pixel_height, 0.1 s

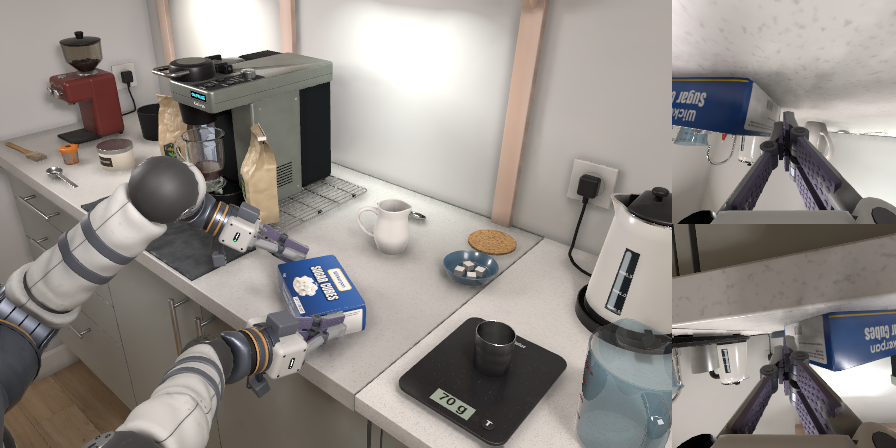R -4 567 697, 71 29 64, -64 -11 76, 0. L -76 562 908, 87 49 0, -8 14 99, 0. Camera 609, 0 48 88, 100 0 0

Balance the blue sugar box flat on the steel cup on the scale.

R333327037500500500501 L299260040500500500501
